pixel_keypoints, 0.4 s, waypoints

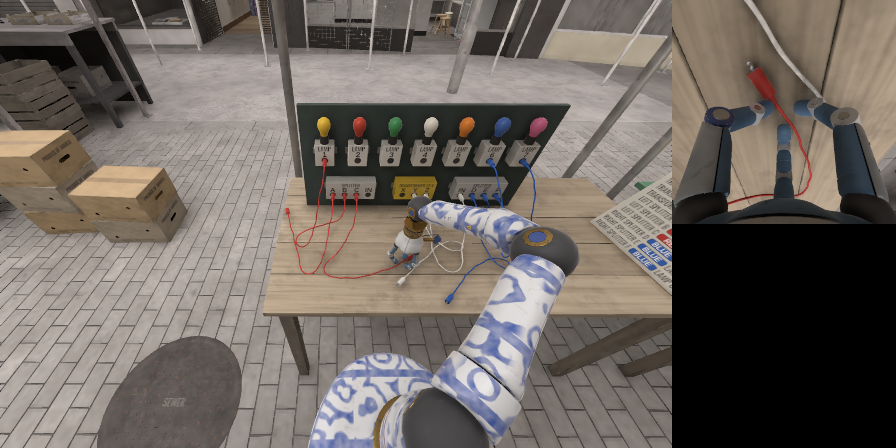R 240 131 923, -2 70 72, -49 62 -62, 27, tips 0 -22 146, 18 11 145, -19 11 145. Base. Head 0 46. Camera 774, 0 -70 -72

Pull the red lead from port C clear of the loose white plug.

R572523509567547512562564505t500498501i502501501m499501501 B500500500 E499500
